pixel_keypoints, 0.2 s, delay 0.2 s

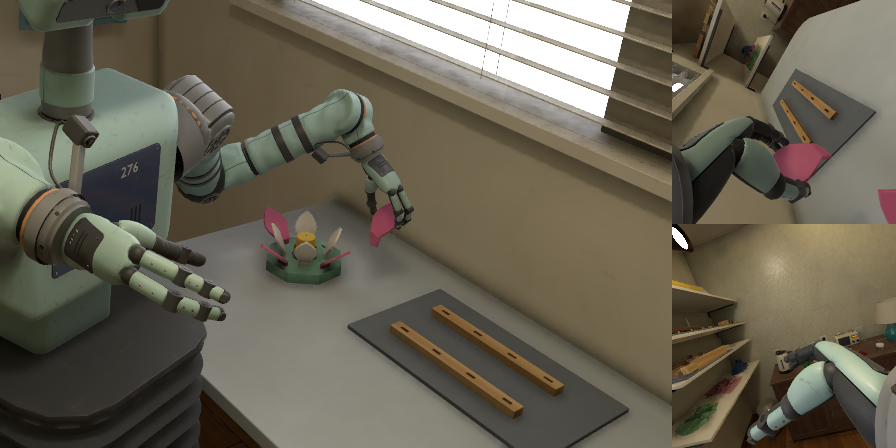R -109 45 776, 87 32 39, 30 30 -91, 81, tips 13 -10 103, 18 89 104, 3 90 105. L 93 -15 1723, 8 82 57, -70 -36 62, 51, tips 13 -7 105, 18 -71 105, 4 -70 105. Base. Camera 937, 9 -89 -46

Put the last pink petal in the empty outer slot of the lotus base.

R228511500 L508377540501450535523466542t500494500i500504500m500501500 B500500500
